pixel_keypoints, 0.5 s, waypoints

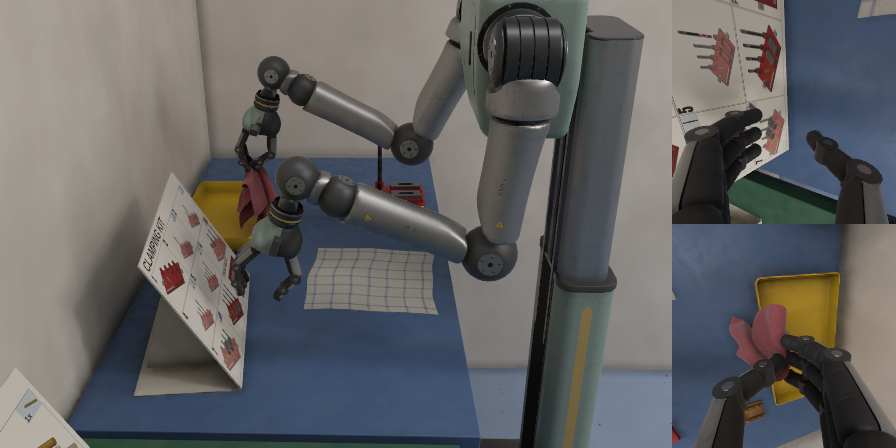R -206 -149 1852, -27 86 43, -96 -27 -6, 0, tips 0 -8 144, 23 5 146, 0 10 148, -23 5 146. L -139 117 1410, -31 84 44, 95 31 9, 50, tips 0 35 145, 23 -33 147, 0 -33 147, -23 -33 147. Base. Camera 1699, -2 -90 -43

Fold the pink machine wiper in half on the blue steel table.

R426341500419409500414406500t500503499i500500500m500495498r500500500 L443512500445600500406583500t500500500i500500500m500500500r500500500 B500500500
